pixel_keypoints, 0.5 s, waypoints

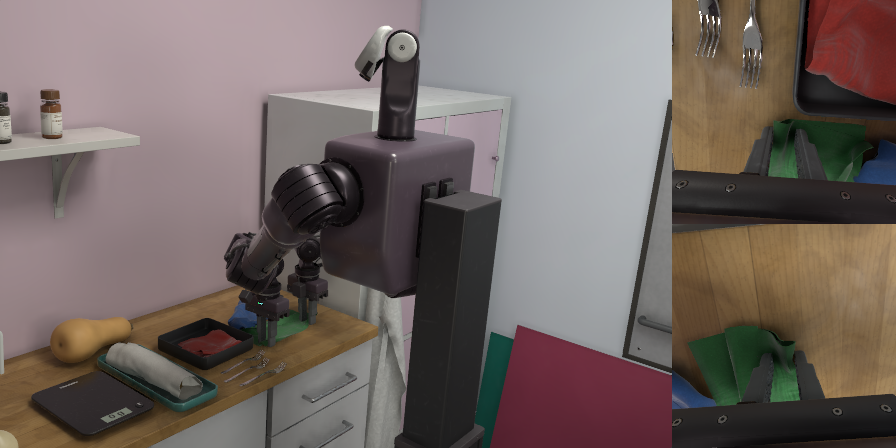R -79 261 2033, -1 95 30, 77 20 -61, 23. L -178 297 1885, -4 96 26, -79 -19 59, 23. Base. Camera 1708, 6 -96 -27

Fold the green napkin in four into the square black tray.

R470579502465637500474642503 L430605502424668500433673503 B500500500
